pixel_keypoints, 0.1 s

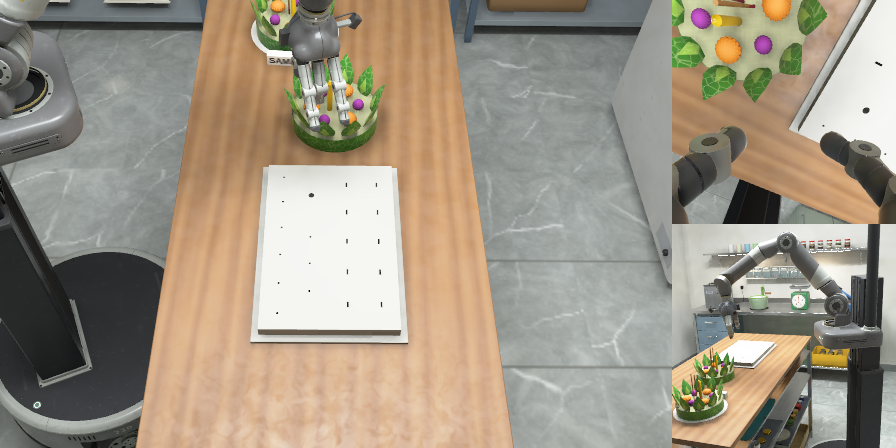R -59 -288 1557, -10 57 82, 38 78 -50, 59, tips 0 -42 176, 30 124 157, 0 40 178, -30 121 161. Base. Camera 1293, 1 -60 -80

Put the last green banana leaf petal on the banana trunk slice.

done
